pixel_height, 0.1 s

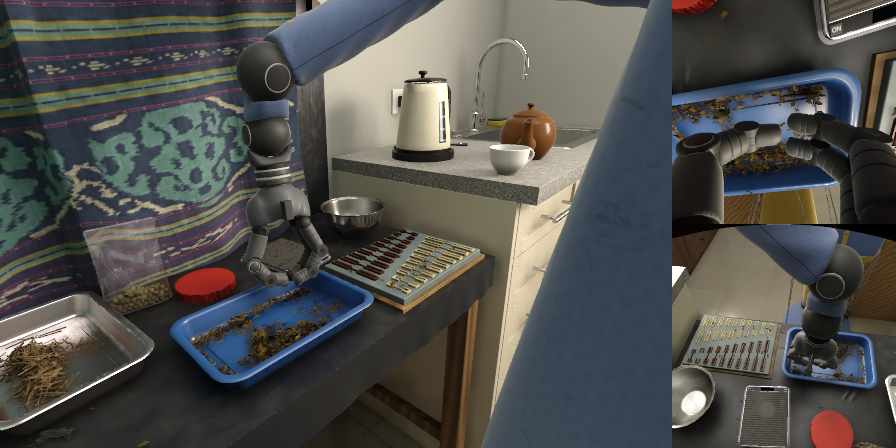R -97 331 620, 8 99 -13, 86 0 51, 4, tips 0 -14 159, 15 13 160, -15 13 160. Base. Camera 385, -1 34 94, 100 4 0

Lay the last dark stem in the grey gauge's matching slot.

R289280053499485499501t500500500i500500500m500500500 B500500500
